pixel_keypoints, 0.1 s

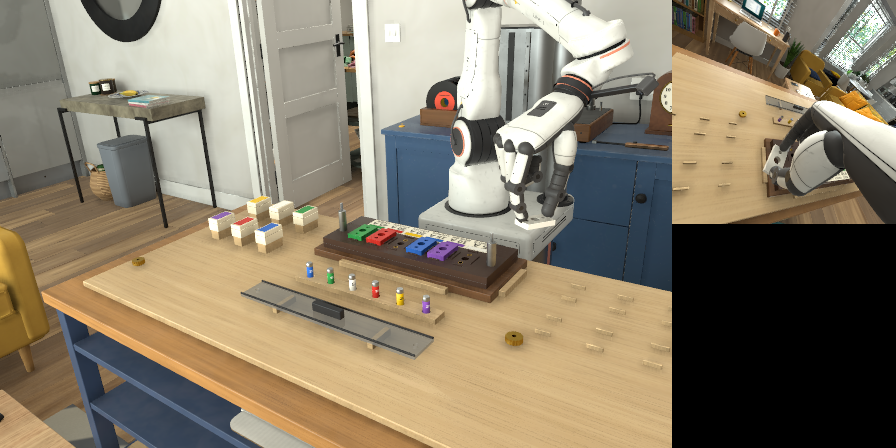R 337 -26 984, 3 95 30, -92 14 -37, 19, tips 21 37 176, 22 93 178, 9 64 89, -14 61 79, -31 59 73. Base. Camera 1358, -7 -93 -37

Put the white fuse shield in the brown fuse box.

R680356502680459502670462505t501512497i502488497m500499501r500500500l501500500 B500500500
